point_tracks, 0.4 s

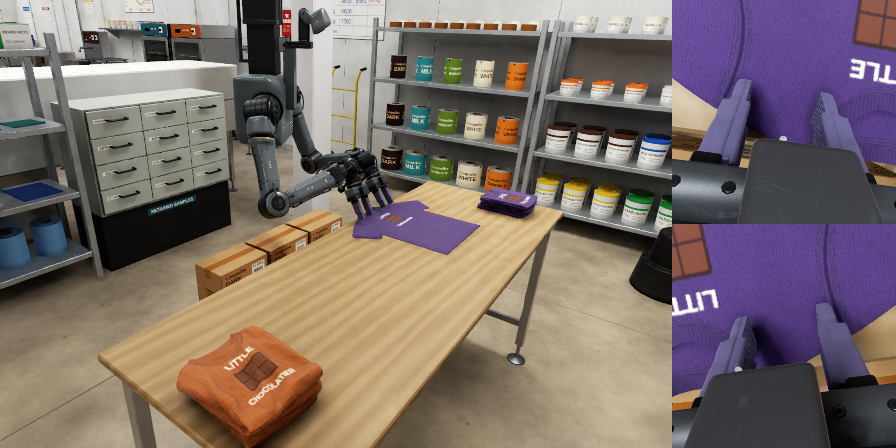R 120 -38 1853, 36 93 10, -60 31 -74, 50. L 222 -93 1993, 45 89 1, -60 31 -74, 50. Base. Camera 730, 2 -92 -40
0: (354.1, 186.1, 1.841)
1: (369.2, 211.2, 1.879)
2: (359.6, 216.3, 1.827)
10: (373.2, 177.4, 1.992)
11: (381.3, 204.0, 1.967)
12: (389.7, 199.6, 2.019)
base: (0.000, 0.000, 0.000)

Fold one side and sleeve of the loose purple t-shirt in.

0: (360.9, 181.9, 1.814)
1: (376.4, 207.4, 1.850)
2: (366.8, 212.4, 1.798)
10: (374.1, 173.1, 1.979)
11: (382.0, 200.1, 1.954)
12: (390.6, 195.5, 2.008)
